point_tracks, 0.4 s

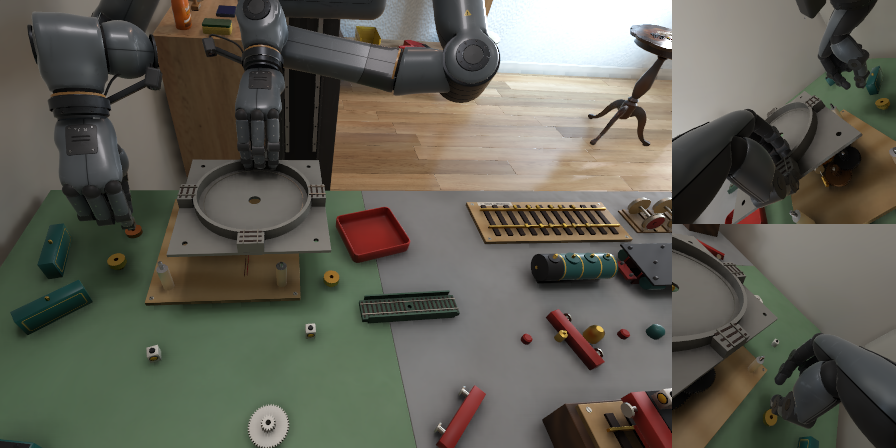R -303 -12 538, -9 70 71, 26 71 -66, 4, tips 17 32 122, 25 61 123, 6 43 74, -13 40 66. L -135 -109 619, -6 86 50, -12 -50 86, 20, tips 16 -26 123, 25 -62 125, 6 -62 125, -14 -67 121. Base. Camera 510, 9 -70 -71
0: (91.7, 143.2, 0.453)
1: (123.7, 208.7, 0.546)
2: (122.0, 220.4, 0.530)
3: (0.017, 0.032, 0.122)
4: (0.025, 0.061, 0.123)
5: (0.006, 0.043, 0.074)
6: (-0.013, 0.040, 0.066)
10: (248.6, 79.1, 0.559)
11: (253.6, 152.1, 0.636)
12: (251.9, 160.6, 0.602)
13: (0.016, -0.026, 0.123)
14: (0.025, -0.062, 0.125)
15: (0.006, -0.062, 0.125)
16: (-0.014, -0.067, 0.121)
base: (0.000, 0.000, 0.000)

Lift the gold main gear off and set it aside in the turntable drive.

0: (169.6, 132.0, 0.476)
1: (188.4, 195.0, 0.572)
2: (186.0, 209.3, 0.551)
3: (0.017, 0.027, 0.124)
4: (0.026, 0.066, 0.125)
5: (0.006, 0.044, 0.075)
6: (-0.013, 0.040, 0.067)
10: (321.2, 91.1, 0.550)
11: (317.9, 165.7, 0.620)
12: (319.1, 171.3, 0.598)
13: (0.021, -0.065, 0.106)
14: (0.023, -0.039, 0.115)
15: (0.006, -0.050, 0.119)
16: (-0.013, -0.060, 0.119)
